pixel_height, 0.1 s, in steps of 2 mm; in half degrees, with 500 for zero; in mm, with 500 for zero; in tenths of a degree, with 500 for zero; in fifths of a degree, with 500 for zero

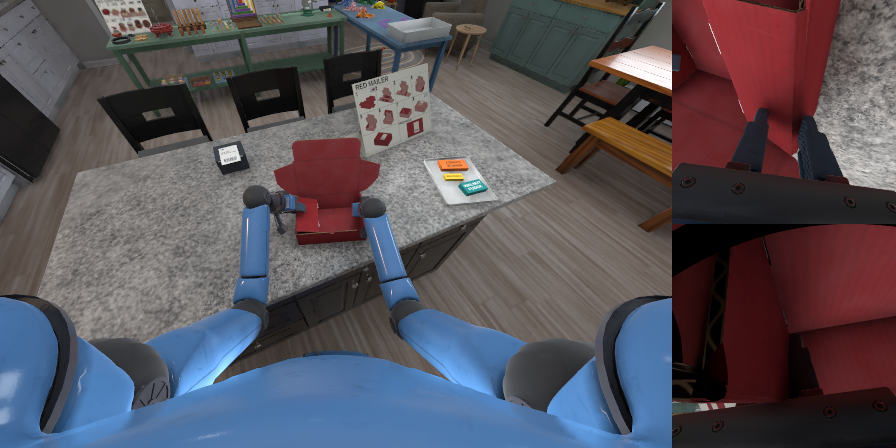R 102 707 574, -5 77 64, -100 1 -8, 14. L -142 655 530, 36 80 47, -93 35 11, 33. Base. Head 0 55. Camera 1758, 0 82 58, 100 0 0

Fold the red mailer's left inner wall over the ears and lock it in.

R360209520501500500491 L298209543507494509499 B500500500
